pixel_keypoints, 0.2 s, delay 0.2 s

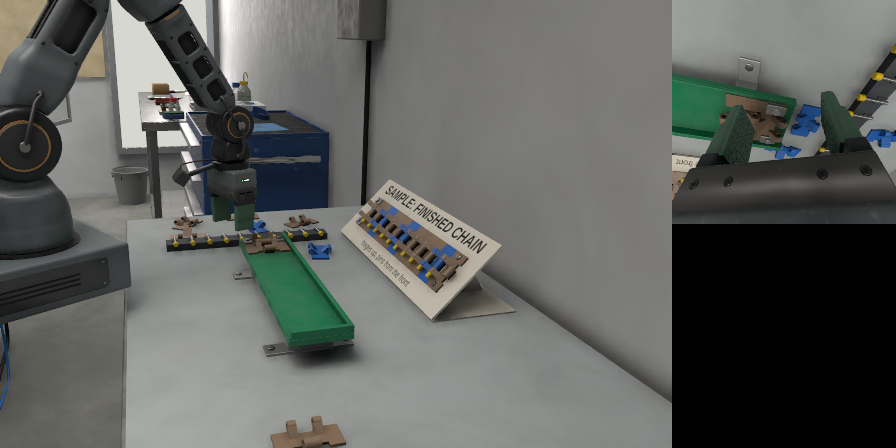R -203 -10 1237, -2 96 29, -67 -23 71, 70. Base. Camera 459, 2 -96 -29

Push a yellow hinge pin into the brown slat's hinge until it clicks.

R390401560403487585379486533
